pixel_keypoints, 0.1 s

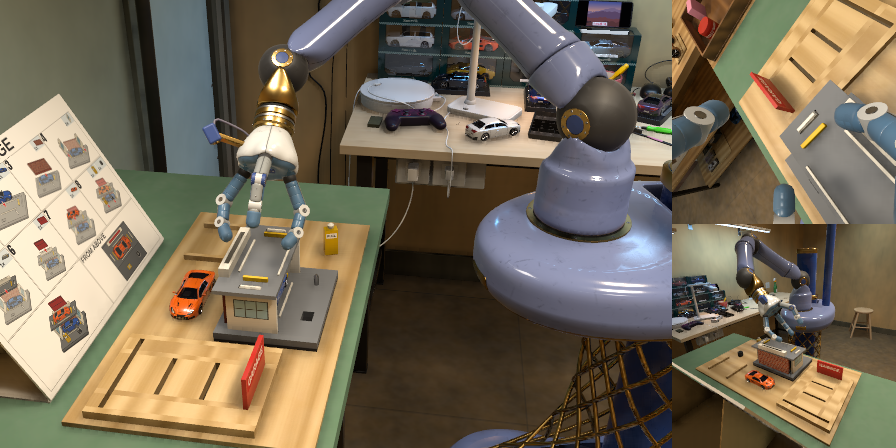R -109 9 1045, -13 94 -32, -3 31 95, 84, tips 0 -52 147, 42 24 146, -42 24 146. Base. Camera 684, 0 -87 -49

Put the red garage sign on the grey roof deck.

R432403484419511493420537480t500505500i490494500m510494500 B500500500
